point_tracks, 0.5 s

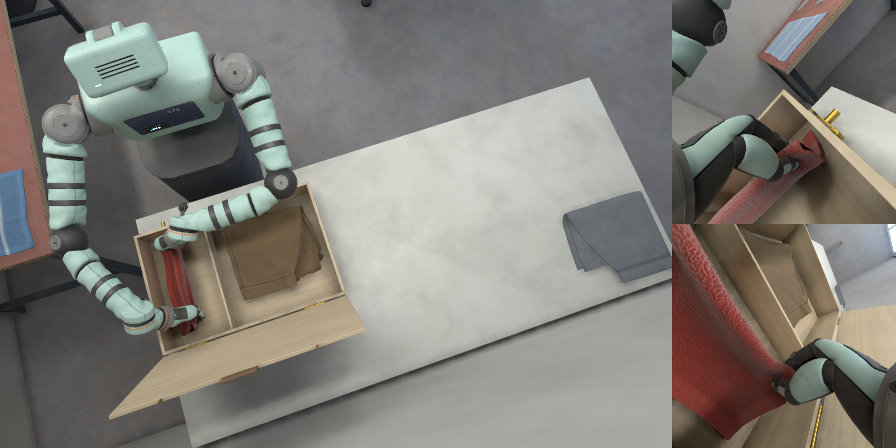R -426 282 1320, -4 46 89, 94 -28 19, 1, tips 15 37 102, 17 52 106, 4 49 105. L -501 65 1364, 2 19 98, 95 -32 4, 0, tips 15 -32 104, 18 -45 106, 5 -41 104. Base. Camera 2243, 1 -20 -98
0: (181.2, 306.2, 1.214)
1: (188.3, 319.1, 1.318)
2: (195.2, 316.9, 1.322)
3: (0.015, 0.037, 0.102)
4: (0.017, 0.052, 0.106)
5: (0.004, 0.049, 0.105)
10: (155.6, 238.0, 1.246)
11: (175.1, 243.1, 1.364)
12: (168.9, 245.2, 1.363)
13: (0.015, -0.032, 0.104)
14: (0.018, -0.045, 0.106)
15: (0.005, -0.041, 0.104)
base: (0.000, 0.000, 0.000)

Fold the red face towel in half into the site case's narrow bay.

0: (199.7, 302.1, 1.260)
1: (202.2, 315.9, 1.361)
2: (208.9, 313.8, 1.367)
3: (0.019, 0.067, 0.082)
4: (0.016, 0.024, 0.091)
5: (0.004, 0.036, 0.098)
10: (170.1, 237.7, 1.290)
11: (188.9, 242.3, 1.408)
12: (182.9, 244.3, 1.408)
13: (0.019, -0.070, 0.079)
14: (0.014, -0.014, 0.088)
15: (0.005, -0.031, 0.097)
